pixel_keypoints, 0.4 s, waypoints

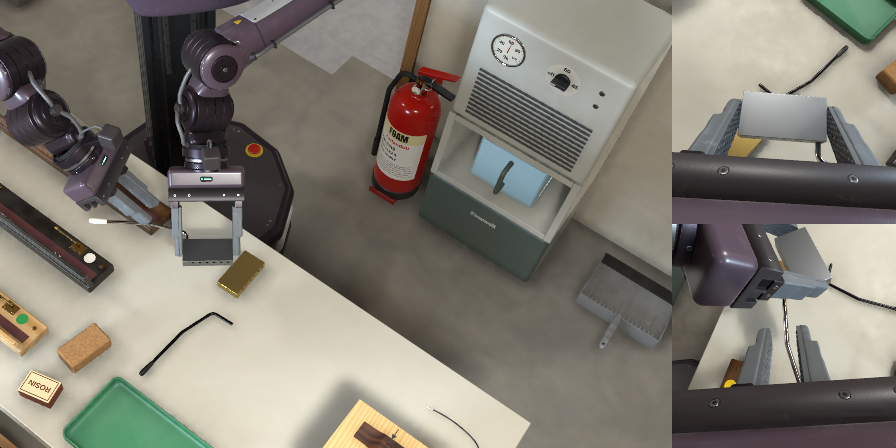R -286 -23 1294, 58 58 58, -22 79 -57, 22. L -194 35 1299, -1 98 18, -99 1 -14, 75. Camera 1208, 11 -57 -82

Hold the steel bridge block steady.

R253402501 L370415500343534500400532499
